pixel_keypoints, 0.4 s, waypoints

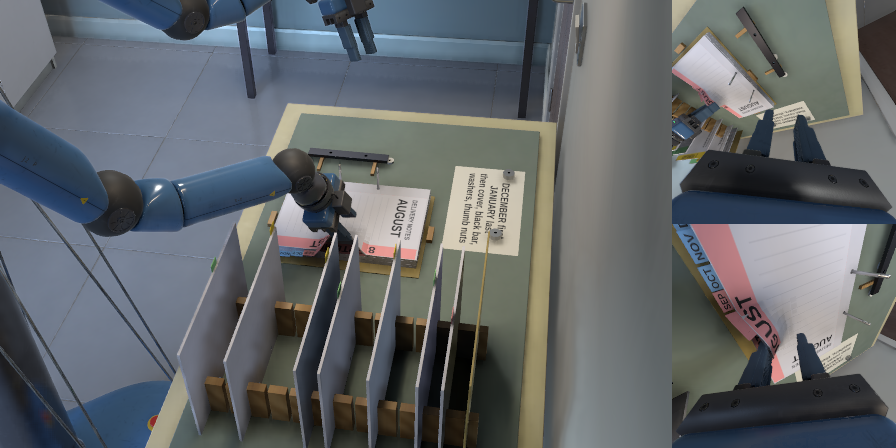R 17 1 1671, 40 40 83, 17 -92 36, 36. L 53 -347 1800, 34 88 32, 78 -46 43, 30. Base. Camera 1214, -6 -73 -68

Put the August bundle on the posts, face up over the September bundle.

R478452479500534468507488479 L505157500 B500500500
